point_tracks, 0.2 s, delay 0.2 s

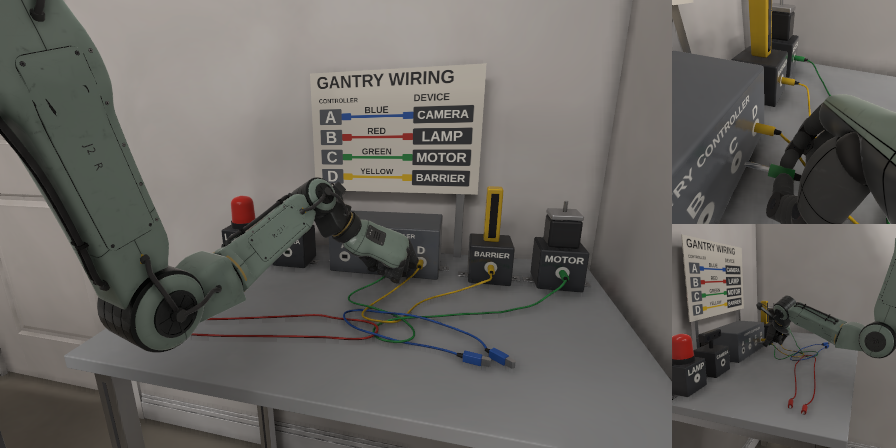R 123 107 889, 19 68 70, 94 7 -33, 0, tips 22 41 128, 25 67 130, 8 54 76, -14 51 68. Base. Camera 398, -3 -96 -29
0: (384.8, 235.6, 0.804)
1: (386.2, 271.2, 0.892)
2: (395.2, 272.2, 0.885)
3: (0.022, 0.041, 0.128)
4: (0.025, 0.067, 0.130)
5: (0.008, 0.054, 0.076)
6: (-0.014, 0.051, 0.068)
base: (0.000, 0.000, 0.000)

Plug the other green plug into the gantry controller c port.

0: (385.0, 235.2, 0.809)
1: (386.3, 271.0, 0.895)
2: (395.3, 272.0, 0.889)
3: (0.025, 0.050, 0.124)
4: (0.026, 0.059, 0.127)
5: (0.008, 0.054, 0.077)
6: (-0.014, 0.051, 0.067)
